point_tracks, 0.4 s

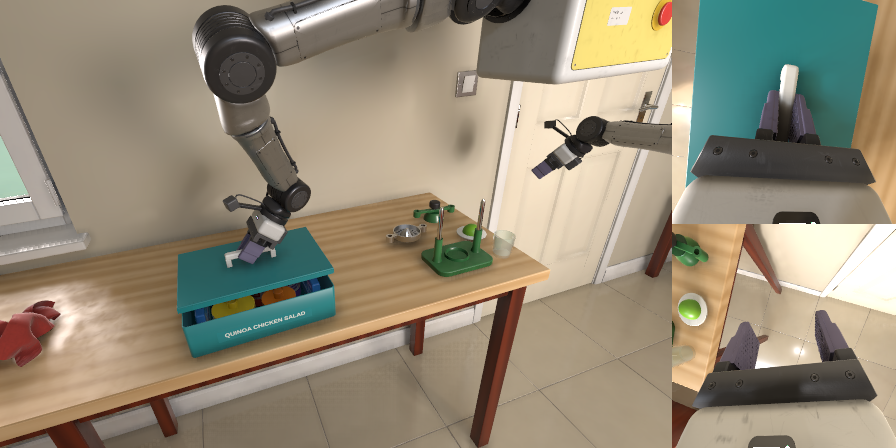R 658 -175 1142, -41 49 77, 71 -35 61, 70. L -202 67 817, -57 81 16, -36 -42 84, 16. Base. Camera 568, -5 -88 -46
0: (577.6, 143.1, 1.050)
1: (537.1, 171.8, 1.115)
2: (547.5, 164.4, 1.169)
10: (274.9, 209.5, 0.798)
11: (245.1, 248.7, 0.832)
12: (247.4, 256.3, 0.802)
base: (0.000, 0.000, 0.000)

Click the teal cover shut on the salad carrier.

0: (577.5, 143.1, 1.050)
1: (537.0, 171.8, 1.115)
2: (547.4, 164.4, 1.169)
10: (277.1, 221.4, 0.786)
11: (247.0, 261.8, 0.816)
12: (249.2, 268.4, 0.791)
